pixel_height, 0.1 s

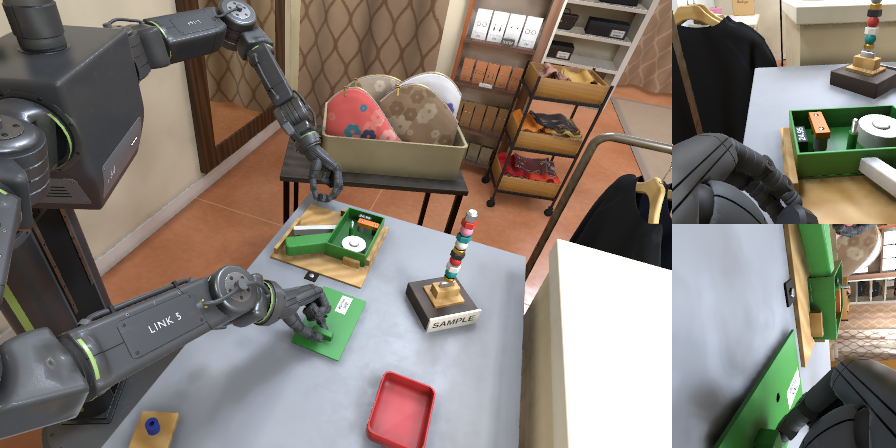R 19 566 420, 62 75 -22, 36 -3 93, 2, tips 13 28 104, 14 48 106, 5 38 52, -9 36 47, -18 35 43. L 12 546 781, -8 78 -61, -99 -1 12, 18, tips 13 -24 104, 20 -56 105, 5 -54 105, -8 -36 47, -18 -35 43. Base. Camera 585, 5 63 78, 100 -8 0

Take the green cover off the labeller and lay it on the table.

R320330019500500500504t500497500i499503500m500500500r500500500l500500500 L322195039500500500484t502488497i499508498m499505498r500500500l501501501
